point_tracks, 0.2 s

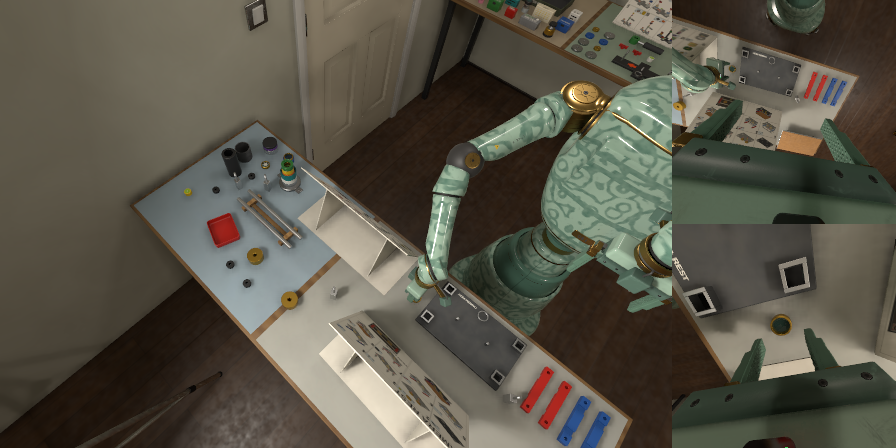R 258 216 1150, -1 48 88, -70 62 -35, 55. L 511 117 689, -2 48 87, 75 58 -31, 110. Base. Camera 1941, 2 -49 -87
0: (424.6, 277.6, 1.044)
1: (423.3, 282.7, 1.163)
2: (408.6, 299.0, 1.136)
10: (652.6, 259.2, 0.584)
11: (637.3, 306.4, 0.669)
12: (570.5, 263.1, 0.709)
base: (0.000, 0.000, 0.000)

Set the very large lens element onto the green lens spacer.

0: (423.7, 279.0, 1.056)
1: (422.3, 284.1, 1.174)
2: (407.7, 300.3, 1.147)
10: (652.9, 259.1, 0.584)
11: (637.6, 306.3, 0.669)
12: (570.7, 263.0, 0.709)
